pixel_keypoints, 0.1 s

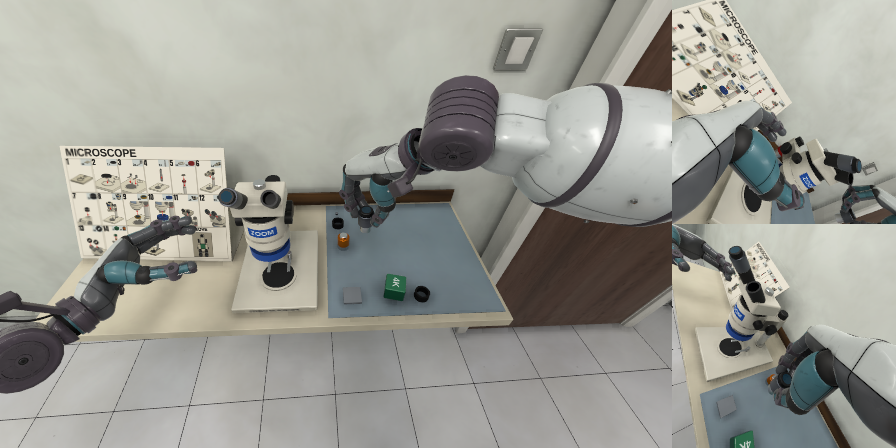R 61 -22 559, 3 66 75, -66 -54 51, 22, tips 21 36 153, 35 79 155, 9 78 154. L -282 40 536, 92 -26 30, 39 59 -71, 100, tips 21 2 153, 34 -118 155, 9 -118 154. Base. Head -3 43. Camera 1354, 0 -73 -68

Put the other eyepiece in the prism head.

R532402477534484490524474475t503518495i498489496m500494498 L277543518348551503350489515t500500500i500500500m500500500 B500500500 E501500
